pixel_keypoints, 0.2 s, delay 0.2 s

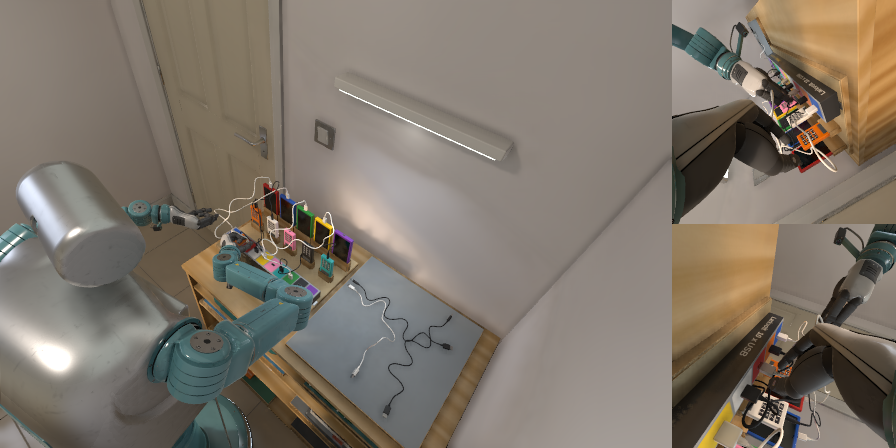R -318 59 1247, 50 -14 85, -77 -51 37, 8, tips 15 30 125, 15 64 126, 7 43 74. L -445 -38 1258, 59 -34 73, -77 -50 39, 11, tips 15 -29 125, 15 -65 125, 7 -43 74. Base. Camera 1843, 9 -70 -71

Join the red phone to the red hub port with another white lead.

R385534499413527501410522498t501510497i501489497m500500500 L345500500t500500500i500500500m500500500 B500500500
